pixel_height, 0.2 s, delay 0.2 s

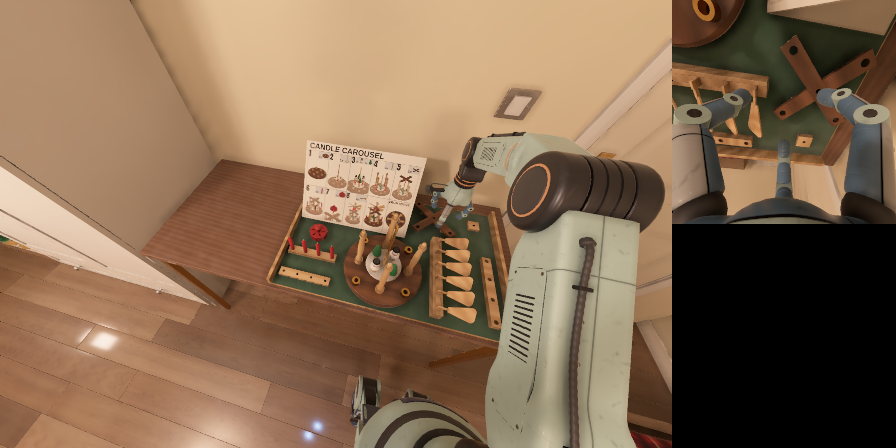R 377 609 488, 0 100 -1, 59 1 81, 83, tips 0 -50 147, 43 25 147, -43 25 146. Base. Camera 744, 0 81 59, 100 0 0

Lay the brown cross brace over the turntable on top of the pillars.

R443211085502516499501t500500500i500500500m500500500 B500500500
